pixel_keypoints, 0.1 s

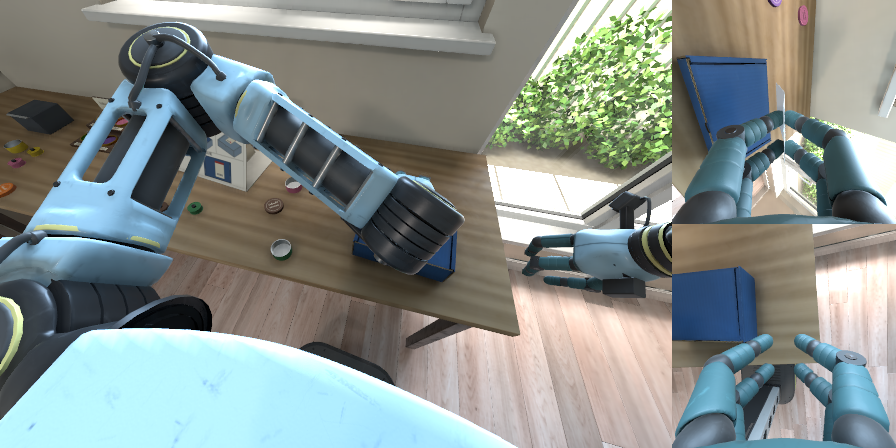R 361 73 390, -7 30 95, 93 37 -5, 21, tips 19 -19 131, 19 19 131, -19 19 131, -19 -19 131. L 126 -48 412, 27 -22 94, 22 -93 -28, 0, tips 19 6 130, 19 -6 130, -19 -5 130, -19 7 130. Base. Head 20 55. Camera 536, 0 -57 -82

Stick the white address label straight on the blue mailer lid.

R795544500691553500717568499t500500499i500500500m500500500r500500500 L568475500569452500565467500t500491496i500510496m500511494r500484491 B502472499
